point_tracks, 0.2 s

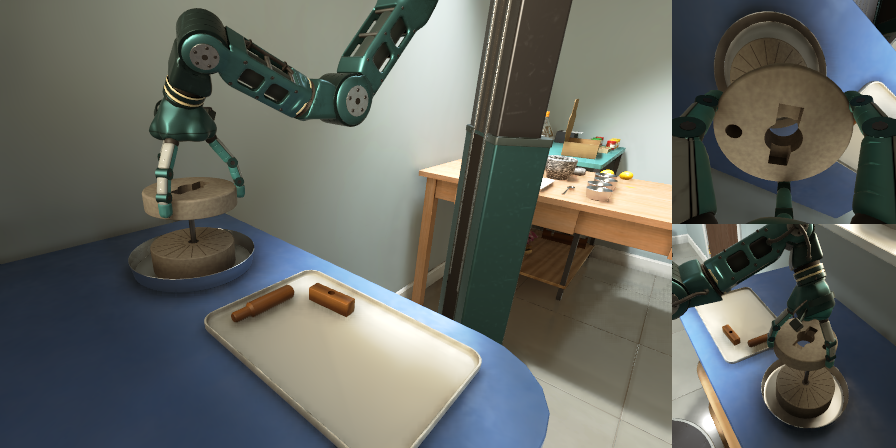R -247 -52 630, -3 93 36, 79 24 -56, 143, tips 0 -81 153, 69 40 153, -68 39 153. Base. Camera 347, 3 -93 -36
0: (182.2, 120.1, 0.586)
1: (164.9, 183.7, 0.675)
2: (220.1, 202.7, 0.584)
3: (0.000, -0.081, 0.153)
4: (0.069, 0.040, 0.153)
5: (-0.068, 0.039, 0.153)
base: (0.000, 0.000, 0.000)

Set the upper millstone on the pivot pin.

0: (178.9, 119.5, 0.601)
1: (171.3, 181.5, 0.694)
2: (205.8, 200.8, 0.594)
3: (0.000, -0.055, 0.157)
4: (0.029, 0.016, 0.155)
5: (-0.029, 0.015, 0.156)
